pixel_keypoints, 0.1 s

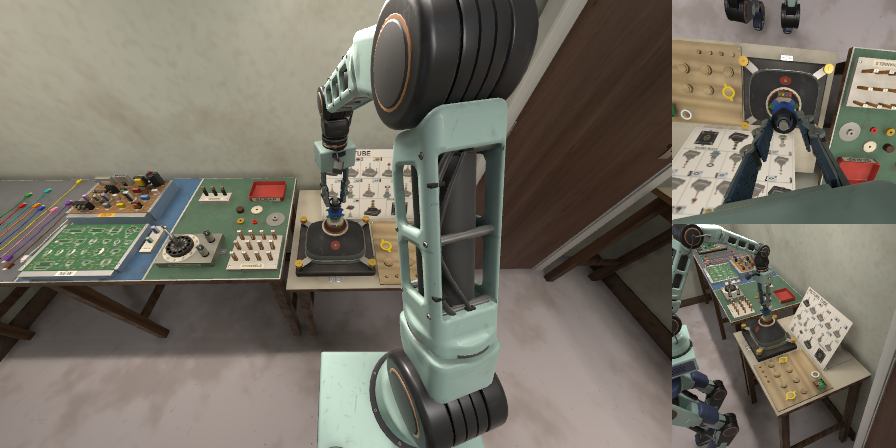R -3 -83 702, 0 66 75, -93 27 -24, 42. Base. Camera 753, 0 -66 -75

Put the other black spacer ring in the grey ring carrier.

R498413507506459505491465508 B500500500
